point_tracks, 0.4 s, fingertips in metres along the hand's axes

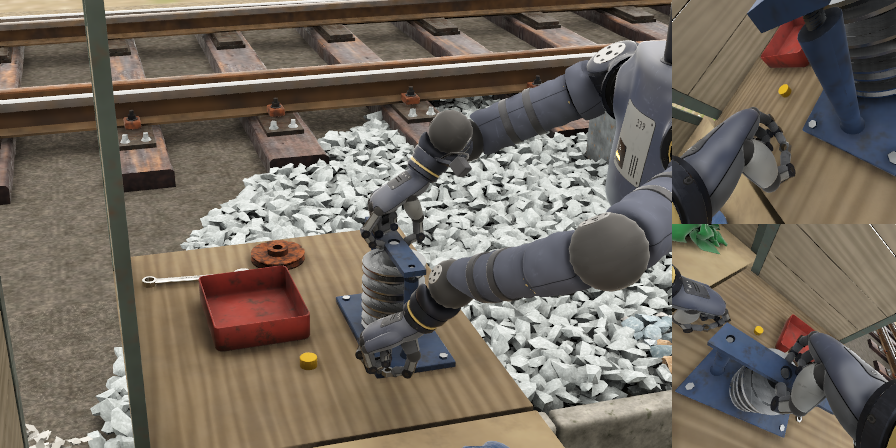R 98 42 1706, 2 92 39, -97 11 -22, 21, tips 16 22 107, 17 70 108, 6 45 63, -11 43 56, -22 42 51. L 81 246 1594, 1 91 42, 95 12 -29, 5, tips 18 -32 107, 19 -60 108, 6 -45 63, -10 -43 56, -22 -42 51. Base. Camera 929, -1 -91 -42
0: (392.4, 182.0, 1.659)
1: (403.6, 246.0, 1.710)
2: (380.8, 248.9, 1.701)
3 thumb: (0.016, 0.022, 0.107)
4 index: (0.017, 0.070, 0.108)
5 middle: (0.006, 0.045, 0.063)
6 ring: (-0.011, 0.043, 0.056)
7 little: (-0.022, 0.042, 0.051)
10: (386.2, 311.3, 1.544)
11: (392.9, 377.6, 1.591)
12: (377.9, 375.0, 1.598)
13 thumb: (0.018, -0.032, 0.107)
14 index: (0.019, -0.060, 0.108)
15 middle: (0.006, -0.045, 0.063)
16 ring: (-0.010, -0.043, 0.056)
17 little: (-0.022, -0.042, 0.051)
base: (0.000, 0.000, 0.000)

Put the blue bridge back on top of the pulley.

0: (392.9, 183.7, 1.659)
1: (399.7, 248.1, 1.709)
2: (385.5, 249.9, 1.704)
3 thumb: (0.016, 0.037, 0.101)
4 index: (0.020, 0.054, 0.101)
5 middle: (0.006, 0.044, 0.063)
10: (386.6, 311.0, 1.544)
11: (391.7, 377.1, 1.591)
12: (379.6, 375.0, 1.597)
13 thumb: (0.018, -0.039, 0.104)
14 index: (0.020, -0.051, 0.104)
17 little: (-0.021, -0.042, 0.051)
